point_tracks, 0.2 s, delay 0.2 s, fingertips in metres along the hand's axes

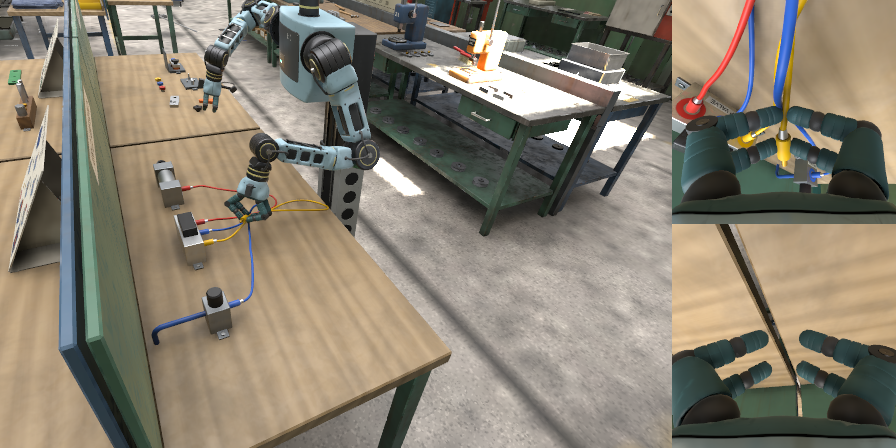R -514 -457 1591, -32 76 56, 22 64 -74, 26, tips 19 -21 109, 19 21 109, -19 20 109, -19 -20 109. L -257 -6 1119, -30 89 33, 94 34 -7, 2, tips 19 10 109, 19 -9 109, -19 -13 108, -19 12 108. Base. Camera 757, 8 -80 -60
0: (212.2, 81.5, 1.524)
1: (208.1, 107.7, 1.608)
2: (207.9, 112.5, 1.574)
3 thumb: (0.019, -0.021, 0.109)
4 index: (0.019, 0.021, 0.109)
5 middle: (-0.019, 0.020, 0.109)
6 ring: (-0.019, -0.020, 0.109)
10: (254.6, 181.8, 1.079)
11: (248.5, 222.3, 1.119)
12: (241.3, 219.7, 1.120)
13 thumb: (0.019, 0.010, 0.109)
14 index: (0.019, -0.009, 0.109)
15 middle: (-0.019, -0.013, 0.108)
16 ring: (-0.019, 0.012, 0.108)
base: (0.000, 0.000, 0.000)

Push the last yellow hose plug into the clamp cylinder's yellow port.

0: (212.2, 81.5, 1.525)
1: (208.1, 107.7, 1.609)
2: (207.9, 112.5, 1.575)
6 ring: (-0.019, -0.021, 0.109)
10: (251.0, 164.9, 1.069)
11: (243.1, 206.1, 1.106)
12: (237.7, 203.2, 1.113)
13 thumb: (0.019, 0.001, 0.102)
14 index: (0.019, 0.004, 0.098)
15 middle: (-0.019, 0.000, 0.099)
16 ring: (-0.019, 0.000, 0.098)
